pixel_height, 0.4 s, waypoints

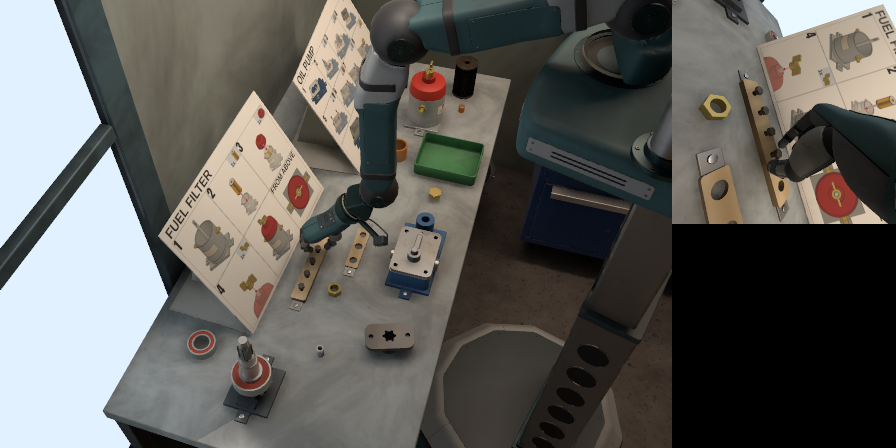R -66 1175 905, -8 96 25, -98 -3 -21, 12, tips 15 28 124, 15 66 125, 6 43 75. Camera 1207, -2 77 64, 100 2 0

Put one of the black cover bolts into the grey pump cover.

R318246032500500500491t500506500i500494500m500500500
